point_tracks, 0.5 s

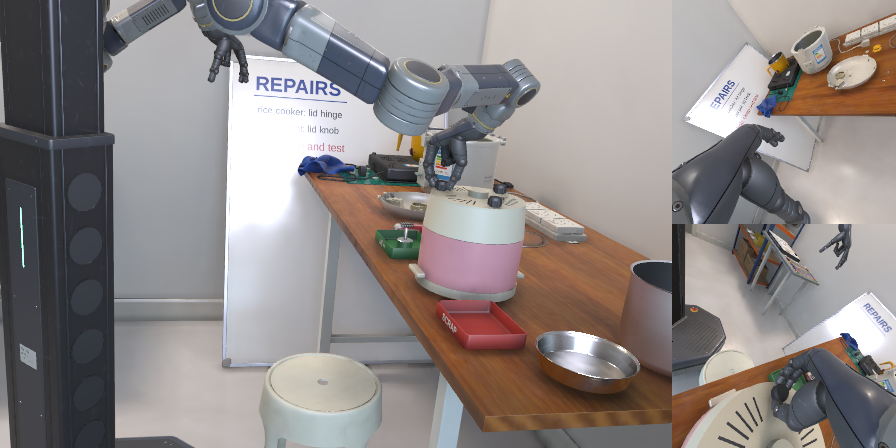R 215 -84 1260, -9 96 28, -73 -25 63, 19, tips 16 31 123, 23 64 125, 7 64 125, -10 42 56, -22 42 51. L -274 -371 1594, -9 96 28, -55 18 -81, 96, tips 15 12 123, 23 -106 124, 6 -106 125, -10 -40 66, -21 -39 60. Base. Camera 460, 9 -96 -28
0: (450.3, 121.4, 1.226)
1: (450.2, 183.4, 1.247)
2: (434.0, 179.3, 1.272)
3: (0.016, 0.031, 0.123)
4: (0.023, 0.064, 0.125)
5: (0.007, 0.064, 0.125)
6: (-0.010, 0.042, 0.056)
7: (-0.022, 0.042, 0.051)
10: (229.3, 27.5, 1.561)
11: (210.9, 76.7, 1.547)
12: (242.5, 77.0, 1.641)
13: (0.015, 0.012, 0.123)
14: (0.023, -0.106, 0.124)
15: (0.006, -0.106, 0.125)
16: (-0.010, -0.040, 0.066)
17: (-0.021, -0.039, 0.060)
base: (0.000, 0.000, 0.000)

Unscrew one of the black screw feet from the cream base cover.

0: (451.1, 121.4, 1.225)
1: (448.0, 182.4, 1.253)
2: (437.0, 180.2, 1.264)
3: (0.015, 0.043, 0.120)
4: (0.022, 0.057, 0.123)
5: (0.006, 0.057, 0.122)
6: (-0.011, 0.042, 0.056)
7: (-0.021, 0.042, 0.051)
10: (229.1, 27.4, 1.560)
11: (210.8, 76.6, 1.546)
12: (242.4, 76.8, 1.640)
16: (-0.010, -0.041, 0.066)
